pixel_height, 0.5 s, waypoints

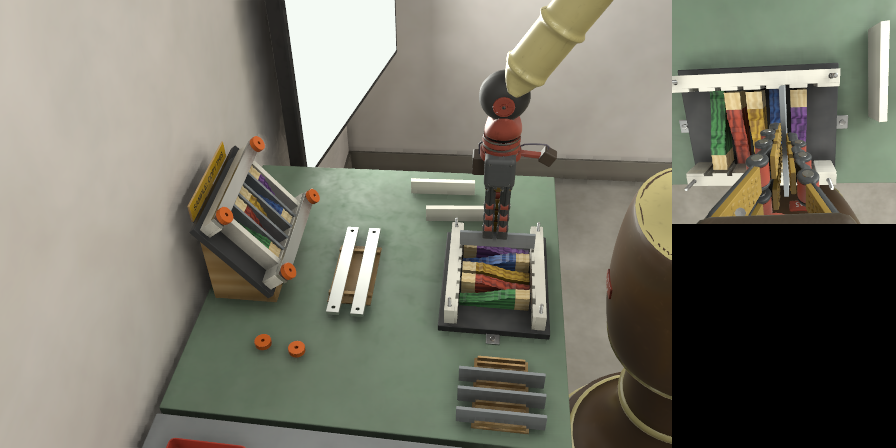R 221 916 1028, -1 100 -4, 18 4 98, 5. Base. Camera 1022, -6 65 76, 100 8 0

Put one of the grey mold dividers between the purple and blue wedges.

R494228101501500500498 B500500500
